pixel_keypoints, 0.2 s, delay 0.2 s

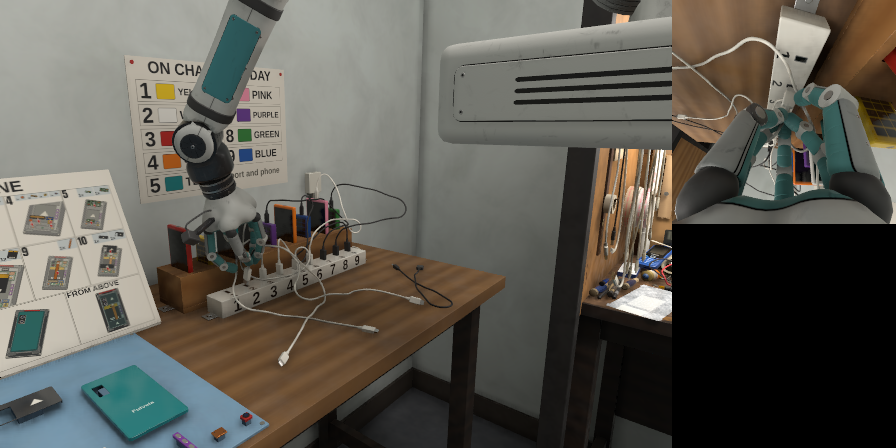R -170 66 867, 23 83 51, -14 -49 86, 0, tips 0 -5 144, 31 -10 147, 5 5 145, -6 10 146, -10 -1 147. Base. Camera 354, -1 -97 -23

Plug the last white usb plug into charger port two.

R385477487411555498410546497t500514490i500500500m492491493r507489493l514502492 B500500500
